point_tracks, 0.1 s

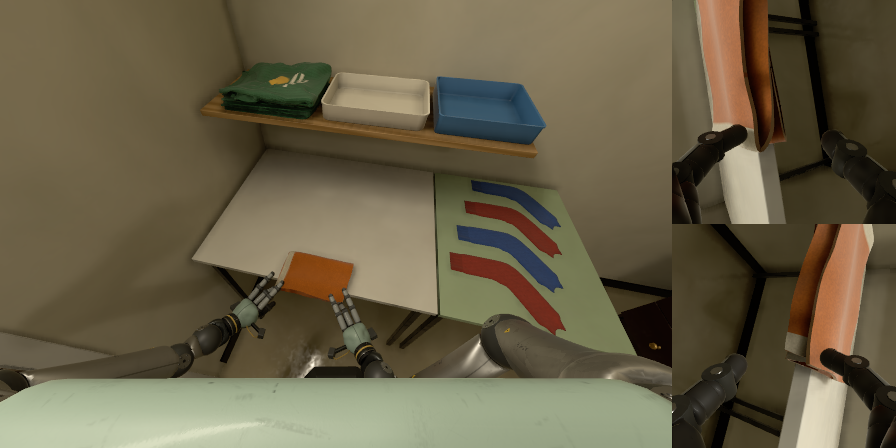R 21 303 786, -38 -37 85, -19 -87 -46, 58, tips 0 -39 145, 23 103 129, 0 36 147, -23 103 129. L -219 258 817, 58 -25 78, -31 81 49, 58, tips 0 39 145, 23 -100 131, 0 -37 146, -23 -102 129. Base. Head 0 53. Camera 1556, 0 -61 -80
0: (357.7, 341.3, 0.684)
1: (343.4, 320.6, 0.804)
2: (339.2, 304.7, 0.768)
3: (0.000, -0.039, 0.145)
4: (0.023, 0.103, 0.129)
5: (0.000, 0.036, 0.147)
6: (-0.023, 0.103, 0.129)
10: (242.2, 315.7, 0.724)
11: (270.7, 303.8, 0.837)
12: (274.7, 289.1, 0.798)
13: (0.000, 0.039, 0.145)
14: (0.023, -0.100, 0.131)
15: (0.000, -0.037, 0.146)
16: (-0.023, -0.102, 0.129)
base: (0.000, 0.000, 0.000)
head: (0.000, 0.918)

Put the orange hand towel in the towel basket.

0: (356.9, 338.1, 0.690)
1: (343.1, 319.1, 0.812)
2: (338.3, 301.0, 0.771)
3: (0.000, -0.046, 0.145)
5: (0.000, 0.043, 0.147)
10: (244.3, 313.3, 0.730)
11: (272.1, 302.7, 0.845)
12: (276.6, 286.1, 0.802)
13: (0.000, 0.045, 0.145)
14: (0.023, -0.103, 0.128)
15: (0.000, -0.044, 0.146)
head: (-0.003, 0.918)
